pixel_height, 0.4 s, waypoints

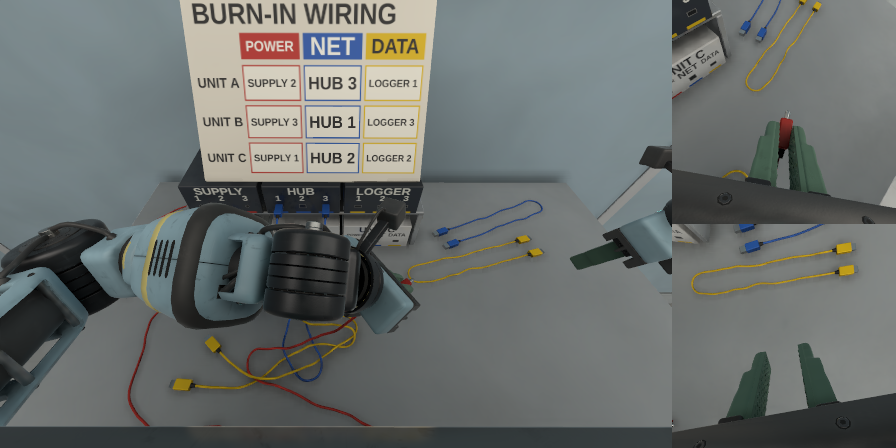R 384 347 245, -10 95 30, 94 0 34, 28. L 93 366 208, 56 74 37, 54 0 -84, 11. Base. Head 0 48. Camera 547, 0 74 67, 100 0 0

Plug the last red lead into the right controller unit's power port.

R590257199 L377258150500455500489
